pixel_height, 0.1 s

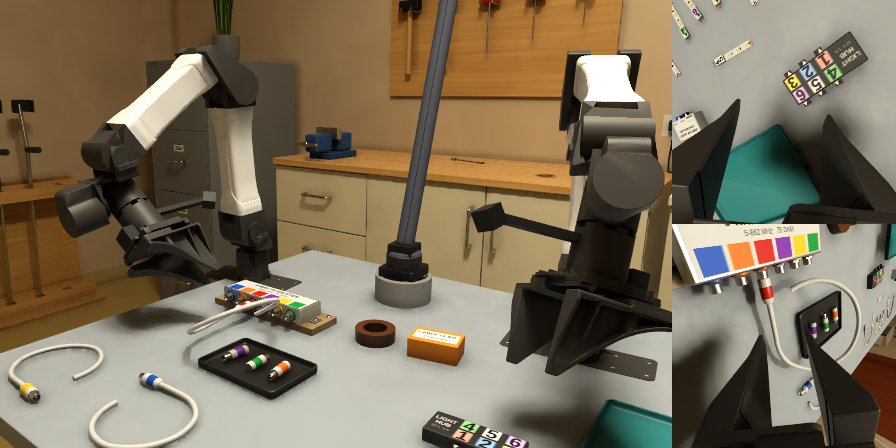R -199 270 830, 65 67 -36, 55 -74 -39, 36. L 193 247 495, -28 89 -36, -14 33 93, 75. Camera 354, 0 23 97, 100 0 0

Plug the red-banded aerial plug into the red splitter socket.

R205259102496506505500 L532356107
